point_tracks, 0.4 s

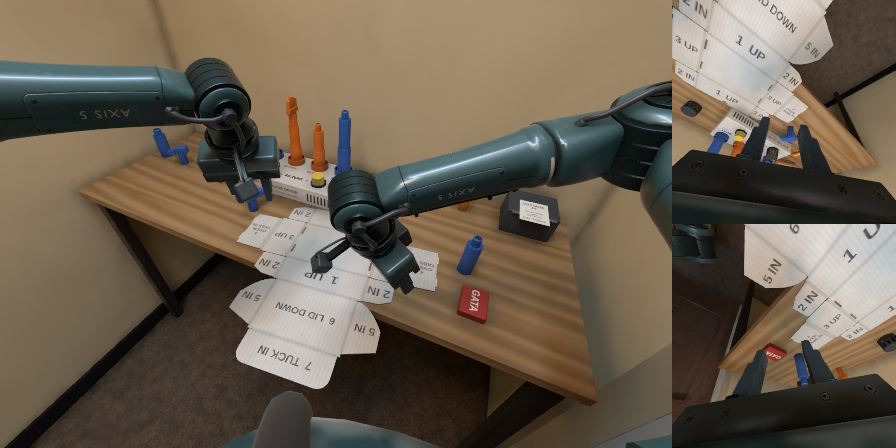R 103 87 500, 39 54 75, -48 -57 66, 48. L -147 -53 522, -5 46 89, -99 8 -9, 39. Base. Head -8 41. Camera 541, 0 -76 -65
0: (374.9, 238.8, 0.410)
1: (407.6, 287.8, 0.477)
2: (383.1, 260.5, 0.523)
10: (236.2, 147.1, 0.415)
11: (236.4, 194.5, 0.519)
12: (270.0, 192.2, 0.525)
base: (0.000, 0.000, 0.000)
head: (-0.141, 0.714)

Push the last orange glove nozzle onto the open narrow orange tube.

0: (374.6, 238.7, 0.411)
1: (407.4, 287.7, 0.478)
2: (382.9, 260.5, 0.523)
10: (236.0, 147.2, 0.416)
11: (236.3, 194.5, 0.519)
12: (269.9, 192.2, 0.525)
base: (-0.012, -0.024, 0.024)
